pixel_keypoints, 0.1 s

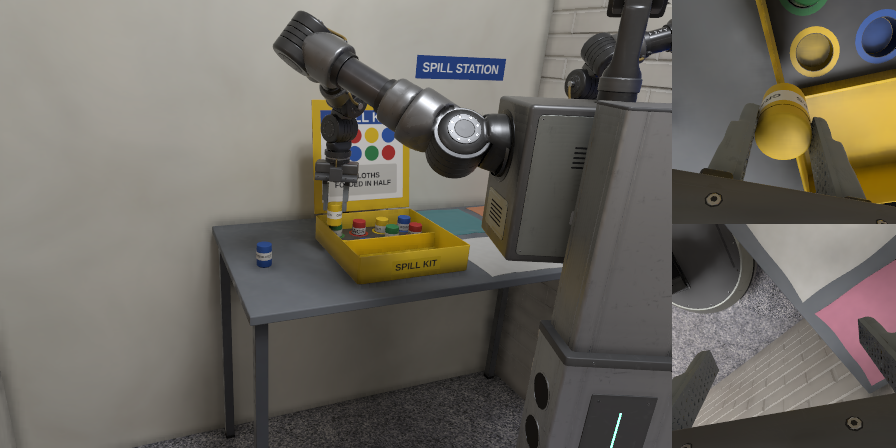R 596 -140 1267, -4 94 33, 11 -32 94, 110. L -3 -48 1334, -5 95 32, 99 8 -7, 39. Base. Camera 1340, 4 -94 -33

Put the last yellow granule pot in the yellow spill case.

R740346500740426500723409500 L507407521515472520496470521 B500500500
